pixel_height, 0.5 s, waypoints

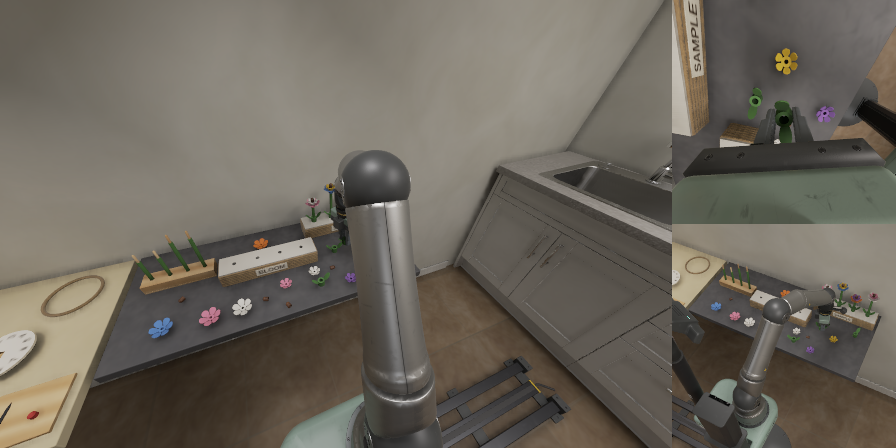R 34 562 600, 1 100 0, 65 0 -76, 23. Base. Camera 666, 0 63 78, 100 0 0

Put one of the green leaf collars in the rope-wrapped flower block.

R296227157500540501494
